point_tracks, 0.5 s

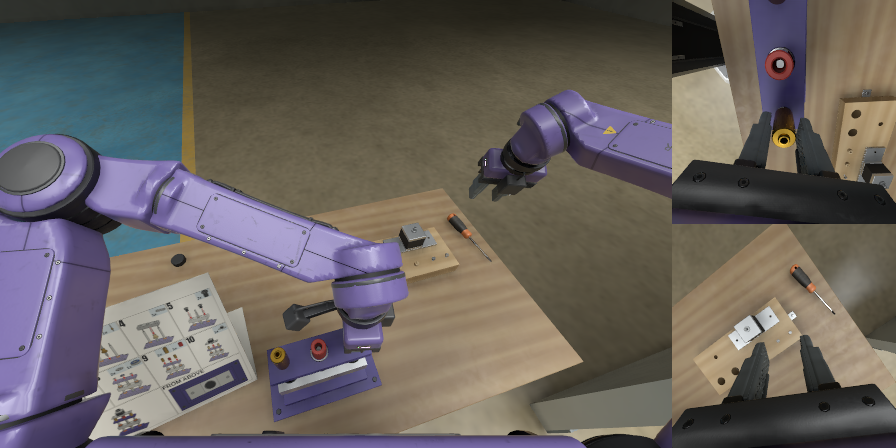R 331 -70 568, 6 35 94, 99 13 -11, 38. L 33 187 438, 0 64 77, -4 -77 64, 31. Base. Head 0 50. Camera 703, 0 -64 -77
0: (516.9, 160.2, 0.456)
1: (470.4, 189.9, 0.572)
2: (498.0, 193.0, 0.565)
10: (359.8, 305.1, 0.346)
11: (353.2, 317.8, 0.454)
12: (356.0, 349.0, 0.421)
base: (0.000, 0.000, 0.000)
head: (-0.001, 0.872)

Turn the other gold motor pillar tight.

0: (516.9, 160.3, 0.456)
1: (470.4, 189.9, 0.572)
2: (498.1, 193.0, 0.565)
10: (359.9, 305.1, 0.346)
11: (355.2, 321.5, 0.450)
12: (354.1, 344.7, 0.426)
